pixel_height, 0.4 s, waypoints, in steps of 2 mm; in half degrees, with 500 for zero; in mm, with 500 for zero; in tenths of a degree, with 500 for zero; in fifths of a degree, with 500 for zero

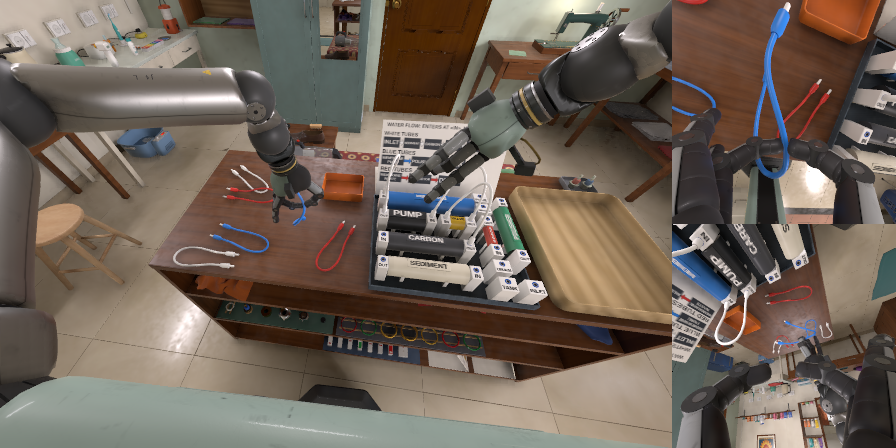R 188 294 393, -55 79 26, -50 -7 -86, 24, tips 0 -22 129, 23 96 134, 0 20 130, -23 101 130. L -86 481 454, 17 98 12, 98 -18 8, 2, tips 0 12 130, 23 -77 145, 0 -7 131, -23 -78 145. Base. Head 6 50. Camera 1473, 0 77 63, 100 0 0

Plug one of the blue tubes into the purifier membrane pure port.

R433162590500500500501t500500499i500504496m500500500r500502499 L299180540502450473498t500491495i500499500m500514492r500500500 B500500500
